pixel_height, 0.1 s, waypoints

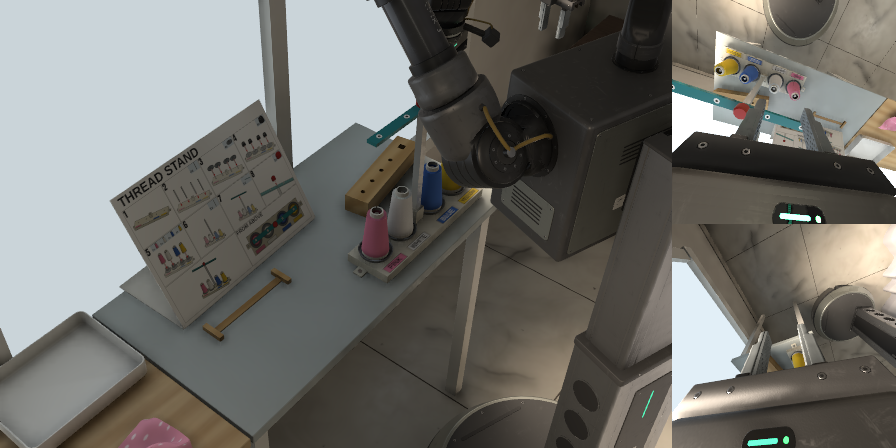R 489 982 1722, 0 100 0, 65 0 -76, 38. L 186 883 1317, 0 100 0, -55 0 -84, 50. Camera 1309, 0 68 74, 100 0 0

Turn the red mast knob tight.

done
